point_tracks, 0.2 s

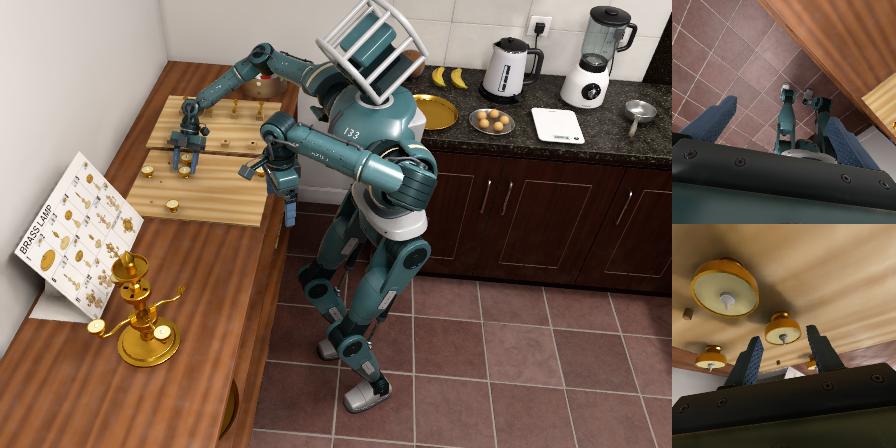R -522 -191 2162, -19 96 19, 96 23 -19, 54. L -128 -45 1450, -4 73 68, -41 -64 65, 110. Base. Camera 1407, 4 -73 -68
0: (188.4, 132.9, 2.140)
1: (173.4, 165.1, 2.169)
2: (193.1, 169.7, 2.155)
10: (278.4, 162.4, 1.368)
11: (269.7, 186.8, 1.493)
12: (289.6, 221.6, 1.408)
base: (0.000, 0.000, 0.000)

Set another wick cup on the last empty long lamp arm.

0: (188.8, 136.0, 2.149)
1: (179.2, 169.3, 2.174)
2: (188.2, 171.4, 2.168)
10: (278.4, 162.6, 1.368)
11: (269.7, 186.9, 1.493)
12: (289.6, 221.7, 1.408)
